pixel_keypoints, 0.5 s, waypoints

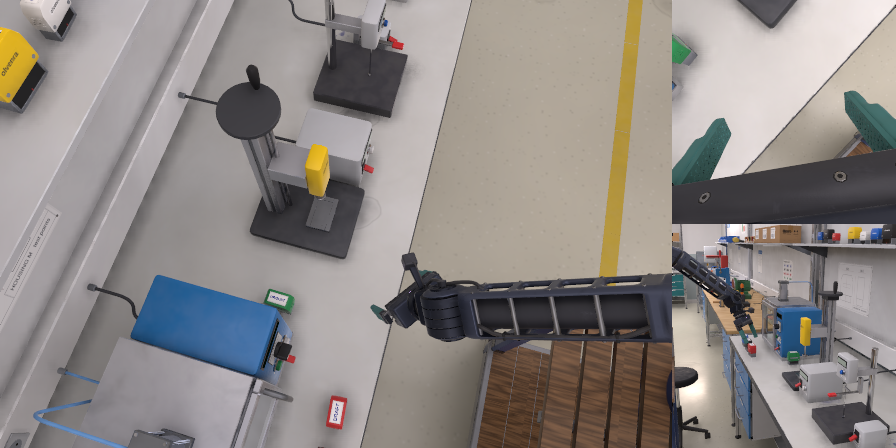R 131 144 1065, -25 -1 97, 79 -58 20, 110. Camera 1241, -2 -36 -93

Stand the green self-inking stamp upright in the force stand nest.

R563621536518637526552580529
